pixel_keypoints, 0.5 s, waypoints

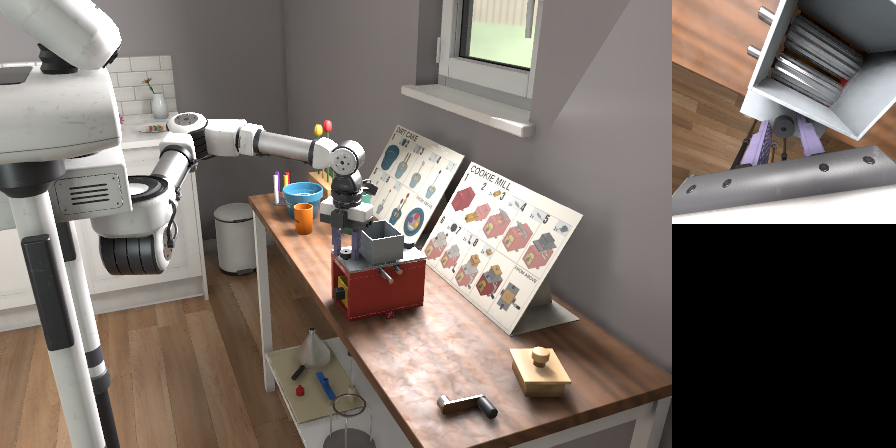R 23 65 1318, 0 92 39, 87 19 -45, 35. Base. Camera 716, -1 -92 -39

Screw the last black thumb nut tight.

R510468501499545481519537519 B500500500
